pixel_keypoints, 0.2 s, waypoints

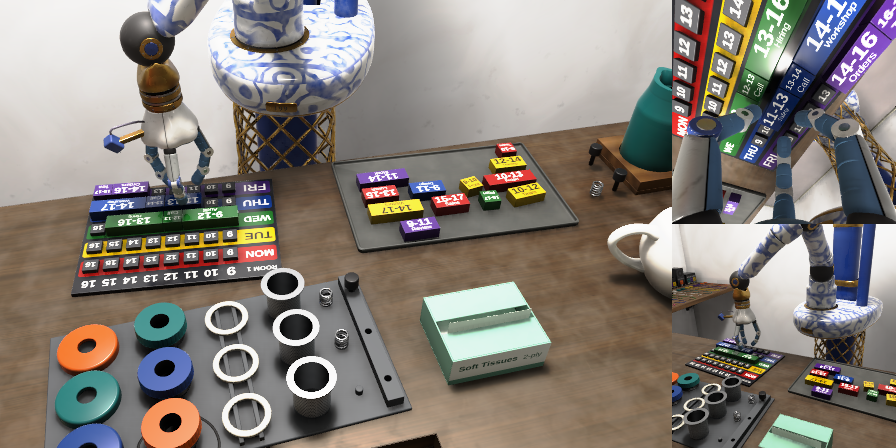R -254 -69 1056, 4 76 65, -12 -64 76, 40, tips 0 -38 147, 20 11 146, -20 12 146. Base. Camera 706, 1 -75 -66

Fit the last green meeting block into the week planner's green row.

R332344500346452502348422498t500502499i500500500m500500500 B500500500
